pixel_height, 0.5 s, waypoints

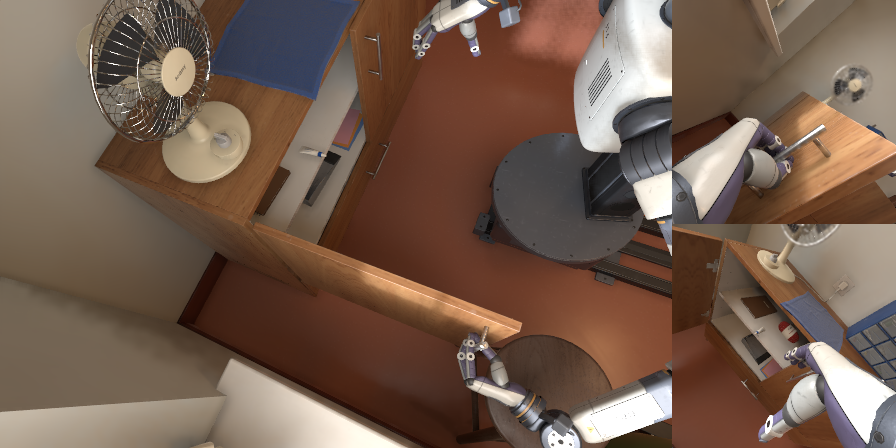R 128 725 653, 0 100 0, -99 0 12, 96, tips 15 -12 123, 21 106 124, 4 106 125, -13 107 122, -28 104 102. L 147 914 85, -18 0 98, 98 0 18, 0, tips 15 -44 122, 20 -50 125, 4 -47 122, -11 -44 120, -27 -57 109. Base. Camera 1038, -14 92 35, 99 15 0

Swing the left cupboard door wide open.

R446051314 L460367124500486500500t505471485i498522489m500505498r500501499l501501500 B500500500
